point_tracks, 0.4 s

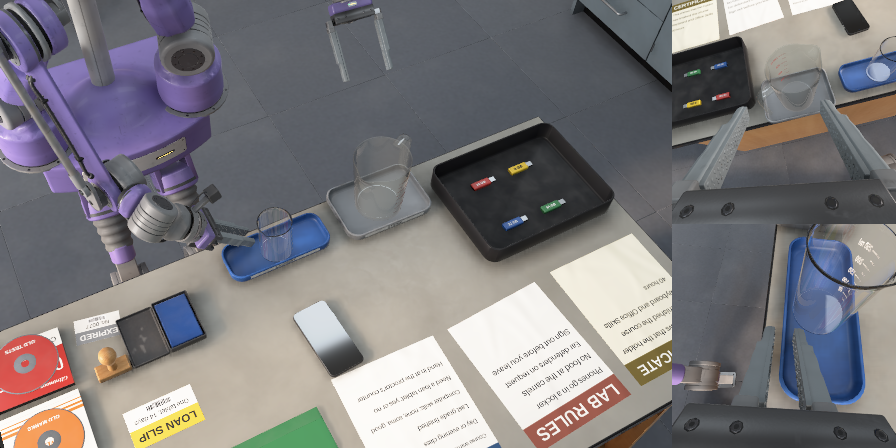R -185 26 1555, 61 15 78, 47 73 -51, 20. L 61 -307 1510, 27 94 19, -94 30 -15, 80. Camera 1302, 2 -59 -81
0: (200.7, 226.7, 1.461)
1: (240.5, 228.5, 1.565)
2: (248.3, 242.7, 1.545)
10: (350.0, 8.2, 1.486)
11: (342.2, 75.3, 1.502)
12: (389.4, 61.9, 1.517)

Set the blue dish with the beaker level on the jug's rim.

0: (201.0, 227.9, 1.465)
1: (242.5, 233.2, 1.563)
2: (246.5, 240.3, 1.553)
